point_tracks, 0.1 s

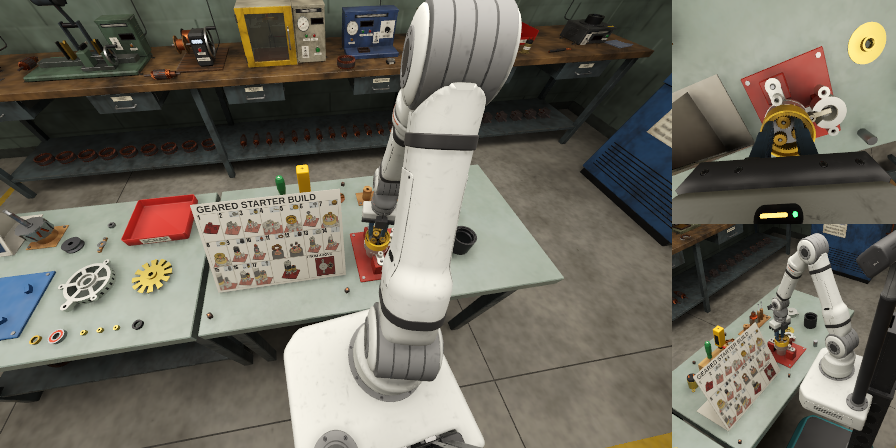R 133 26 807, 0 60 80, 99 9 -7, 29. Base. Head -15 53. Camera 782, 0 -60 -80
0: (381.5, 206.9, 0.711)
1: (368.3, 230.2, 0.809)
2: (383.4, 231.6, 0.805)
base: (0.000, 0.000, 0.000)
head: (-0.261, 0.926)

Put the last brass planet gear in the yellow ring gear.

0: (381.5, 206.9, 0.711)
1: (367.5, 230.1, 0.809)
2: (384.2, 231.7, 0.805)
head: (-0.259, 0.925)
